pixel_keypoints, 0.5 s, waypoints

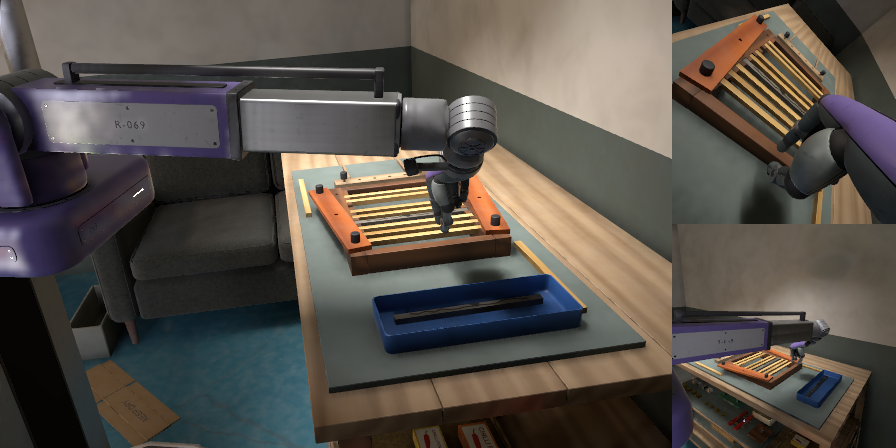R 184 -4 953, 12 89 45, -12 -43 89, 2, tips 15 33 122, 16 63 122, 6 36 87, -9 32 79, -19 32 71. Base. Camera 521, -7 -91 -41

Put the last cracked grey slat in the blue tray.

R574372678576459667573454664t500500500i500499500m499500500r500500500l500500500 B500500500
